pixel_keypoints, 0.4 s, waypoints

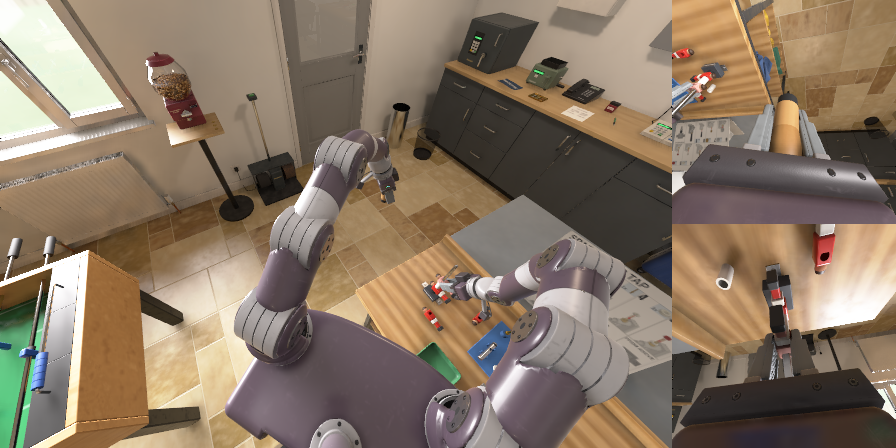R 410 223 861, -25 17 95, -87 39 -30, 22. L 196 -103 863, 35 51 79, -17 -79 59, 31. Base. Camera 959, 0 -60 -80

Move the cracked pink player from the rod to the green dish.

R641586458615581460611585467 L545424500551451497554462504 B500500500
